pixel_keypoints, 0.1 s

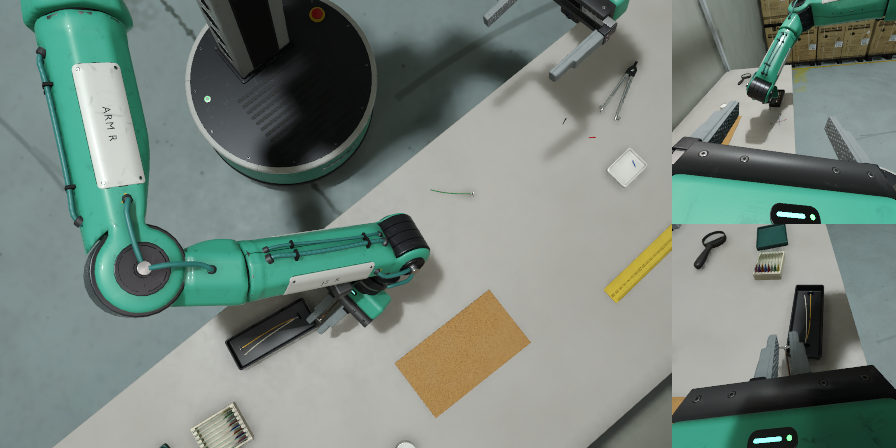R -28 162 906, -58 63 51, -70 -71 8, 14. L 248 -239 713, -73 67 13, -60 -72 36, 110. Camera 1005, 0 -12 -99

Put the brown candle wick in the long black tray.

R510606499467666500457645500 L758136500652185500723274500
